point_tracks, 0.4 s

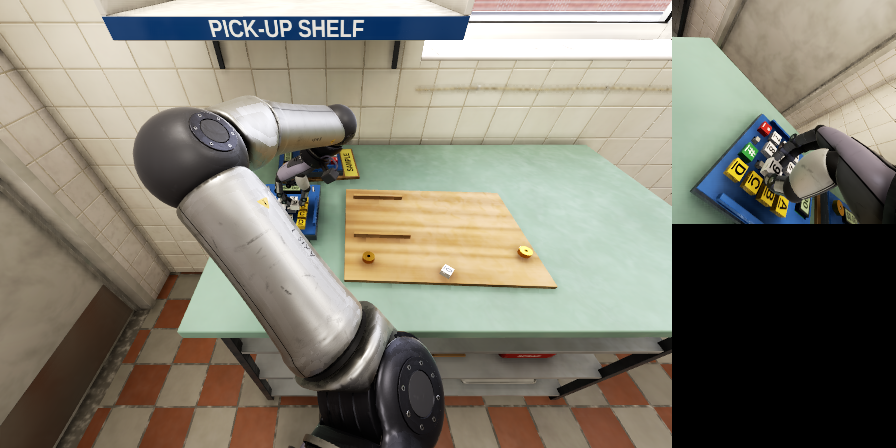R -94 -52 595, 1 71 70, -99 -8 9, 16, tips 13 25 104, 20 52 105, 5 53 105, -9 35 47. Base. Head -67 45. Camera 458, 0 -71 -70
0: (286.4, 152.7, 0.511)
1: (301.3, 200.8, 0.594)
2: (285.9, 199.6, 0.597)
3: (0.013, 0.025, 0.104)
4: (0.020, 0.052, 0.105)
5: (0.005, 0.053, 0.105)
6: (-0.009, 0.035, 0.047)
base: (0.000, 0.000, 0.000)
head: (-1.168, 0.778)

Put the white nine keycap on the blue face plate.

0: (280.0, 159.7, 0.524)
1: (292.2, 205.4, 0.608)
2: (283.0, 205.3, 0.608)
3: (0.014, 0.034, 0.102)
4: (0.019, 0.048, 0.104)
5: (0.005, 0.049, 0.103)
6: (-0.009, 0.036, 0.047)
